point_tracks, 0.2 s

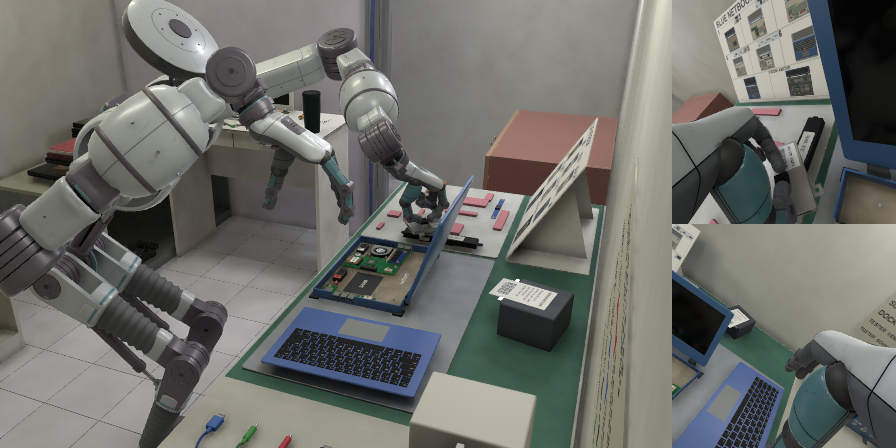R -50 -32 1144, 2 91 41, 94 12 -32, 119, tips 21 -14 152, 30 130 154, 6 130 155. L 222 -7 1672, 1 91 42, -91 18 -36, 5, tips 24 -40 134, 27 -74 136, 9 -56 79. Base. Camera 754, -1 -91 -41
0: (303.3, 137.5, 1.094)
1: (269.6, 200.0, 1.166)
2: (344.1, 209.0, 1.122)
3: (0.021, -0.014, 0.152)
4: (0.030, 0.130, 0.154)
5: (0.006, 0.130, 0.155)
10: (424.7, 175.9, 1.622)
11: (418.4, 221.2, 1.668)
12: (426.9, 219.5, 1.676)
13: (0.024, -0.040, 0.134)
14: (0.027, -0.074, 0.136)
15: (0.009, -0.056, 0.079)
base: (0.000, 0.000, 0.000)

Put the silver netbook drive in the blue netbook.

0: (303.6, 137.3, 1.095)
1: (269.9, 199.8, 1.166)
2: (344.4, 208.8, 1.122)
10: (416.3, 180.2, 1.592)
11: (410.4, 225.7, 1.641)
12: (418.4, 225.5, 1.642)
13: (0.025, -0.050, 0.129)
14: (0.029, -0.065, 0.131)
